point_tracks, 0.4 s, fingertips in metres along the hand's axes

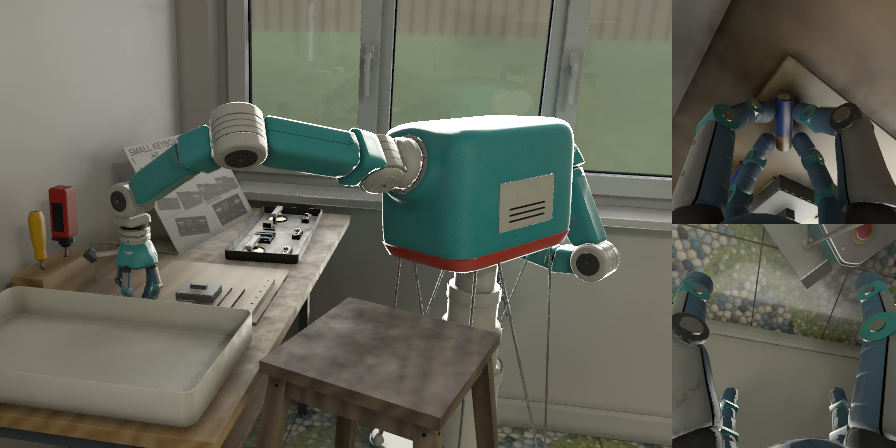R 425 232 1839, -3 97 25, -73 -20 66, 126, tips 0 -73 123, 72 0 123, 0 72 123, -72 0 123. L -404 153 1327, -2 96 29, -96 -10 28, 24, tips 0 18 123, 19 0 123, 0 -19 123, -19 0 123. Base. Camera 1291, 3 -96 -29
0: (487.5, 264.5, 1.808)
1: (506.8, 311.8, 1.790)
2: (461.8, 297.4, 1.887)
3 thumb: (0.000, -0.073, 0.123)
4 index: (0.072, 0.000, 0.123)
5 middle: (0.000, 0.072, 0.123)
6 ring: (-0.072, 0.000, 0.123)
10: (134.9, 241.9, 1.293)
11: (129.7, 295.7, 1.333)
12: (148.4, 298.6, 1.321)
13 thumb: (0.000, 0.018, 0.123)
14 index: (0.019, 0.000, 0.123)
15 middle: (0.000, -0.019, 0.123)
16 ring: (-0.019, 0.000, 0.123)
base: (0.000, 0.000, 0.000)

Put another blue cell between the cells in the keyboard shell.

0: (487.5, 264.5, 1.808)
1: (506.7, 311.7, 1.791)
2: (461.8, 297.4, 1.887)
10: (134.9, 241.9, 1.293)
11: (133.8, 296.3, 1.331)
12: (144.2, 297.9, 1.324)
13 thumb: (0.000, 0.012, 0.122)
14 index: (0.010, 0.000, 0.121)
15 middle: (0.000, -0.012, 0.121)
16 ring: (-0.011, 0.000, 0.121)
